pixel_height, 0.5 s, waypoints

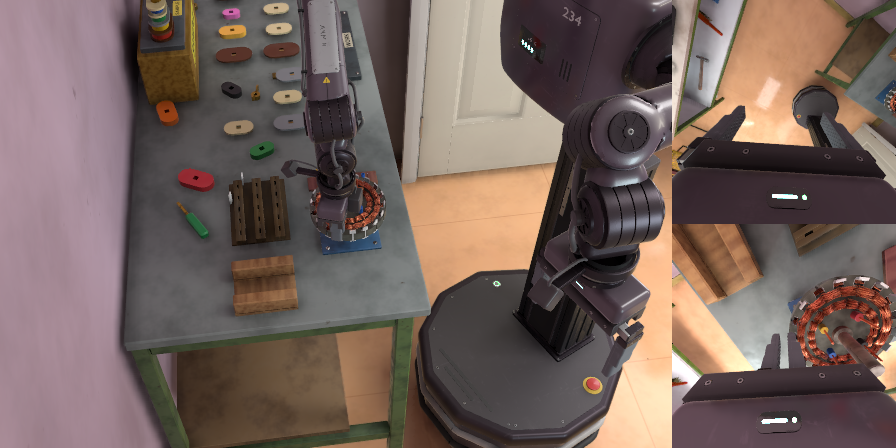R -27 1171 973, 0 100 0, 22 0 97, 10. L 259 801 513, 0 100 0, -53 0 85, 110. Base. Camera 1269, -2 76 65, 100 3 0

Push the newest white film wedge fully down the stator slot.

R329218120501514500501 L574326468500500500500 B500500500
